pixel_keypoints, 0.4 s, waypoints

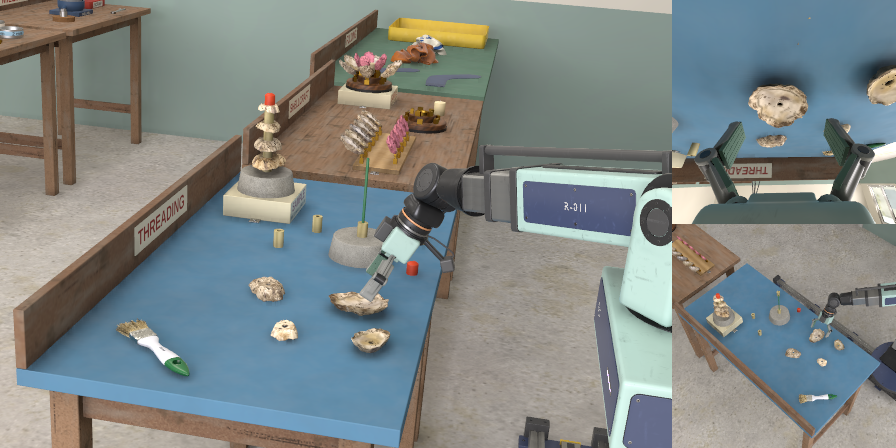R 58 112 1716, -53 77 35, -14 33 -93, 96. Base. Camera 730, 7 -94 -33

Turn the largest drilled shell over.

R573533516526584507531623508 B500500500
